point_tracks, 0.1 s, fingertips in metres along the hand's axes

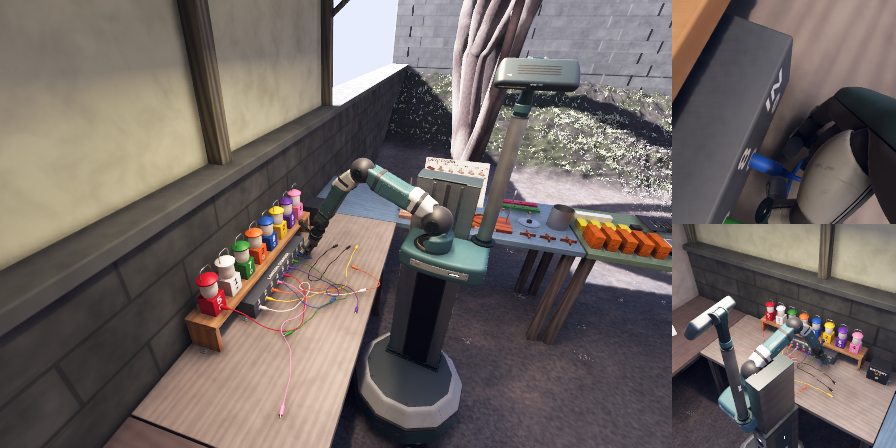R -173 160 1620, -59 81 7, 26 11 96, 11, tips 17 28 107, 17 66 108, 7 44 67. Base. Camera 1752, 2 -86 -51
0: (314.7, 235.6, 1.612)
1: (299.7, 254.6, 1.605)
2: (302.0, 254.7, 1.635)
3 thumb: (0.017, 0.028, 0.107)
4 index: (0.017, 0.066, 0.108)
5 middle: (0.007, 0.044, 0.067)
base: (0.000, 0.000, 0.000)

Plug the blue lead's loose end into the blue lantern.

0: (318.6, 231.3, 1.597)
1: (304.0, 250.8, 1.590)
2: (305.9, 250.8, 1.620)
4 index: (0.018, 0.066, 0.108)
5 middle: (0.006, 0.044, 0.073)
